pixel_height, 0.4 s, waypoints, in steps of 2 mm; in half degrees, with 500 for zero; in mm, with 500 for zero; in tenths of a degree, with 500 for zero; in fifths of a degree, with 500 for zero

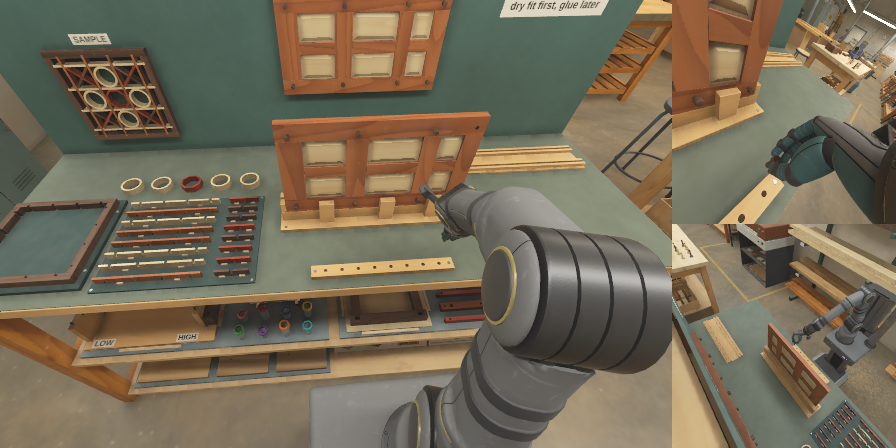R 263 548 457, -19 96 22, 92 9 39, 6, tips 13 30 104, 20 48 105, 5 47 105. Base. Head -5 48. Camera 1493, 0 74 67, 100 0 0

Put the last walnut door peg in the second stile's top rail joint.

R462191514542544545494t500509497i499495498m501497498 B500500500 E499500
